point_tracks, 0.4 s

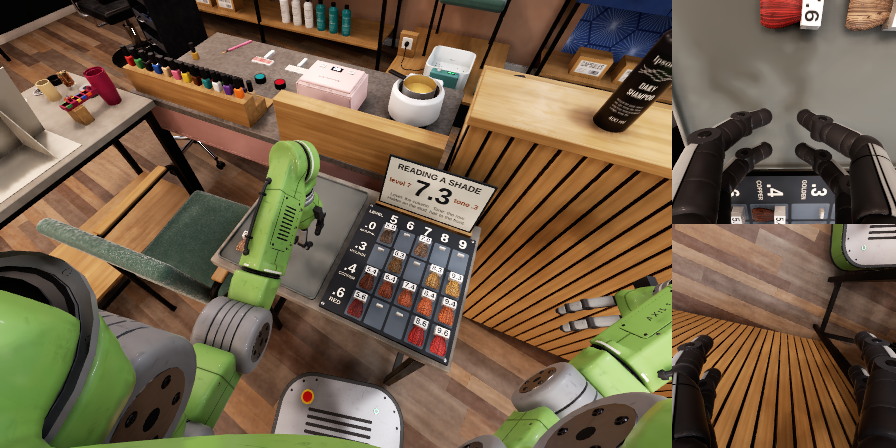R 554 211 602, 0 55 83, -98 -15 10, 126, tips 18 -74 147, 18 74 147, -18 74 147, -18 -74 147. L -74 27 745, 1 56 83, 46 -74 49, 22, tips 19 19 147, 18 -19 147, -18 -19 147, -18 19 147. Base. Head 10 56. Camera 693, 0 -55 -83
0: (655.0, 306.3, 0.502)
1: (640.1, 331.1, 0.594)
2: (564.4, 318.0, 0.609)
3: (0.018, -0.074, 0.147)
4: (0.018, 0.074, 0.147)
5: (-0.018, 0.074, 0.147)
6: (-0.018, -0.074, 0.147)
10: (301.2, 205.1, 0.646)
11: (310.4, 227.4, 0.756)
12: (302.2, 239.9, 0.735)
13: (0.019, 0.019, 0.147)
14: (0.018, -0.019, 0.147)
15: (-0.018, -0.019, 0.147)
16: (-0.018, 0.019, 0.147)
base: (0.000, 0.000, 0.000)
head: (0.181, 0.982)

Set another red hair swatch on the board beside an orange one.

0: (654.9, 306.3, 0.502)
1: (640.1, 331.1, 0.594)
2: (564.4, 318.0, 0.609)
10: (272.4, 186.4, 0.681)
11: (284.8, 210.1, 0.791)
12: (276.0, 221.4, 0.771)
